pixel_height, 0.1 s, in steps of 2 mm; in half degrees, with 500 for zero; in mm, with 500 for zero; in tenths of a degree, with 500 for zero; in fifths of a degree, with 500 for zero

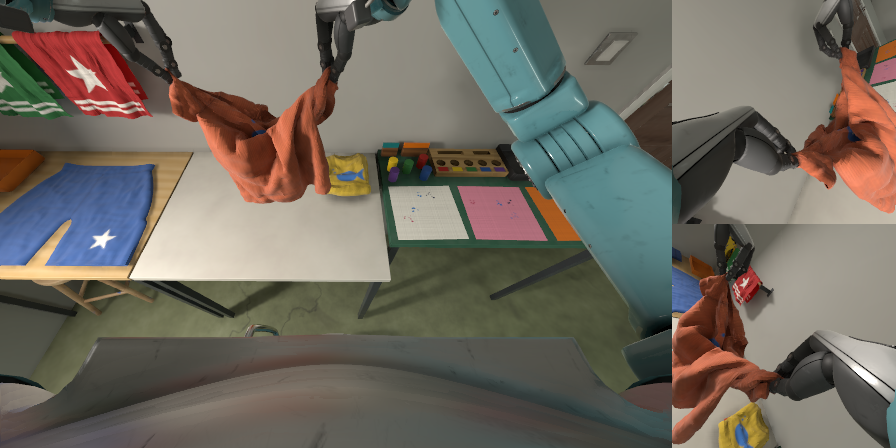R -9 188 445, -15 97 20, -59 -25 76, 0, tips 16 36 125, 22 51 126, 7 51 126. L -293 187 439, 15 97 21, -56 26 -78, 0, tips 16 -37 125, 21 -52 126, 4 -48 125. Base. Head 0 57. Camera 1497, 0 84 54, 100 0 0

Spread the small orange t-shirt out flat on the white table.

R340069654500501500500t503537482i496474487m498487492 L169069655499500500500t504463481i498524488m501511494 B500500500 E499500
